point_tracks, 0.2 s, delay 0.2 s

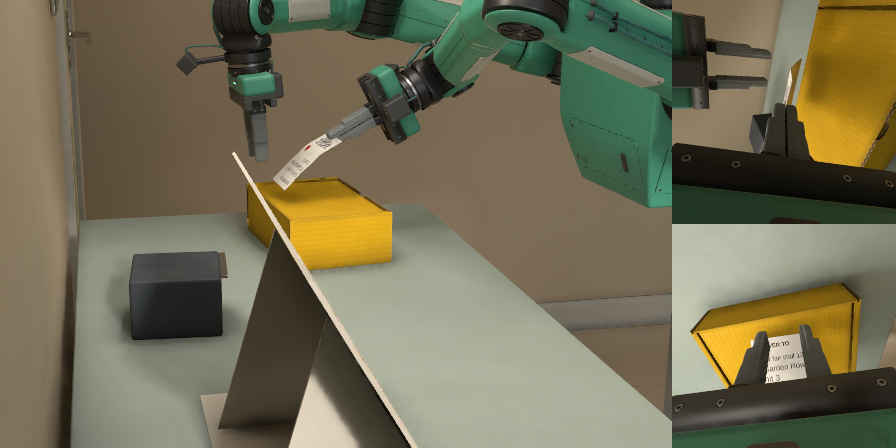R -117 -111 1696, 9 95 29, -30 -25 92, 32. L 0 -135 1713, -85 51 -13, 44 82 37, 0. Base. Camera 495, 0 -96 -26
0: (248.7, 70.8, 1.660)
1: (261.5, 152.8, 1.672)
2: (253.4, 146.2, 1.719)
10: (401.1, 95.7, 1.729)
11: (338.2, 140.4, 1.717)
12: (332.4, 129.3, 1.710)
base: (0.000, 0.000, 0.000)

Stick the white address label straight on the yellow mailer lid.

0: (248.8, 71.1, 1.660)
1: (261.6, 153.1, 1.671)
2: (253.5, 146.4, 1.719)
10: (402.7, 100.2, 1.750)
11: (340.7, 144.6, 1.737)
12: (334.9, 133.6, 1.730)
